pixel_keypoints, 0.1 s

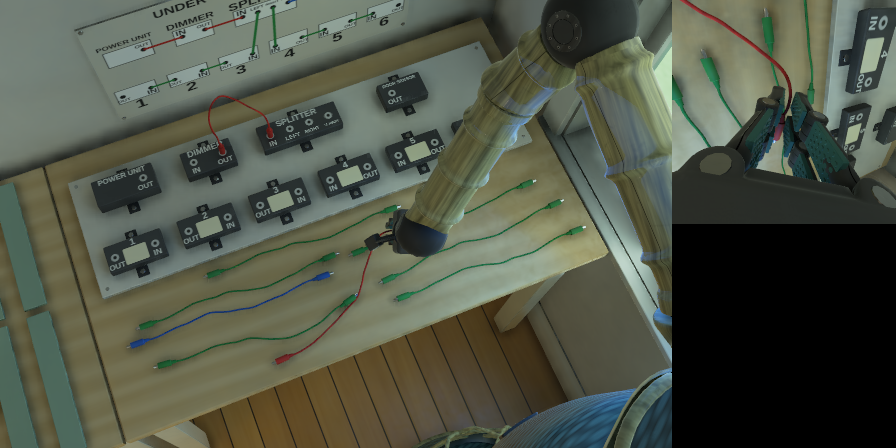R 125 15 1589, -9 1 100, 2 -100 1, 11. Camera 1571, 0 -35 -94

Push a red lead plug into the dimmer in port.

R550498505535490503536475501
